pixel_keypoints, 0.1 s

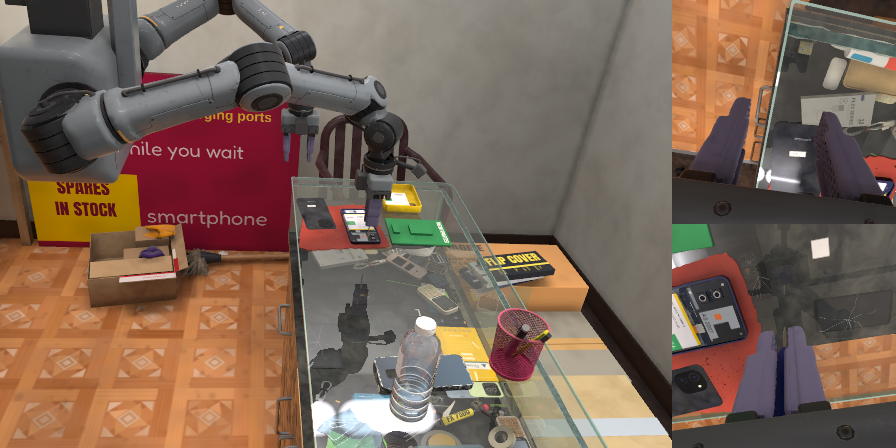R 80 -11 1361, -9 86 50, 11 51 -85, 9. L -102 -182 1620, -9 86 49, 99 2 14, 50. Base. Camera 1723, 9 -86 -50

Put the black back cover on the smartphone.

R541419500533488497535495503 L465335499 B500500500
